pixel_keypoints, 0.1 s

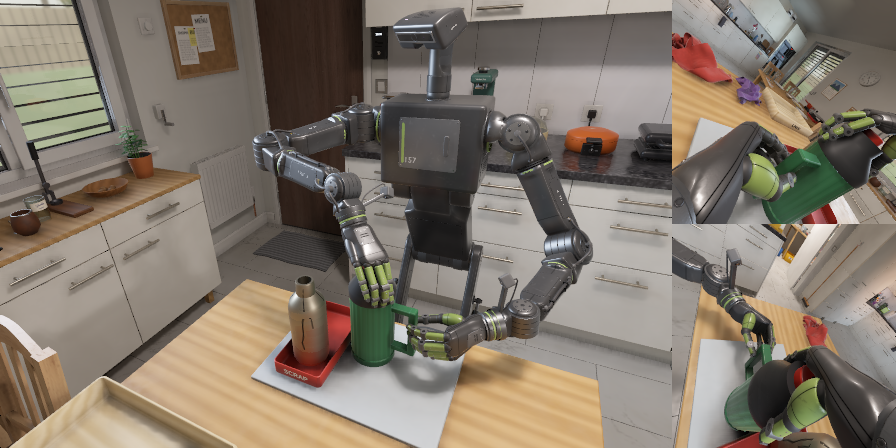R 82 133 852, 6 89 46, 42 40 -82, 96, tips 15 -8 124, 22 104 125, 4 104 125, -13 100 122, -28 98 105. L 169 215 833, -85 -6 52, 50 -41 76, 16, tips 15 -31 124, 19 -62 125, 4 -62 125, -12 -63 121, -27 -59 110. Base. Camera 703, -5 -89 -45

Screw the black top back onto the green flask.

R536519498533571496540613501t501538503i499477504m500488501r500497501l500500500 L635666500579644494576653507t503469487i500519492m500510496r500504499l500500500 B500500500
